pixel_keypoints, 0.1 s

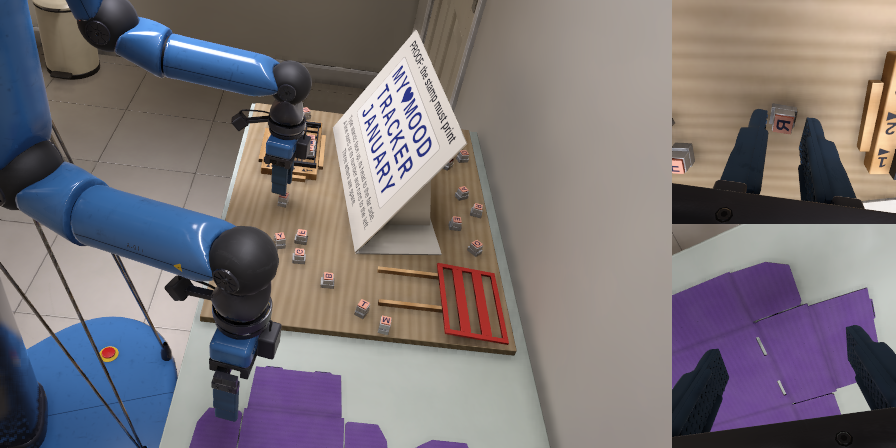R -127 203 820, -12 73 67, 21 -64 74, 94. L -107 -82 1226, -12 74 67, 23 -63 74, 28. Base. Camera 839, 12 -73 -67

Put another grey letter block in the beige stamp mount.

R406642500 L450368505449432505442452505
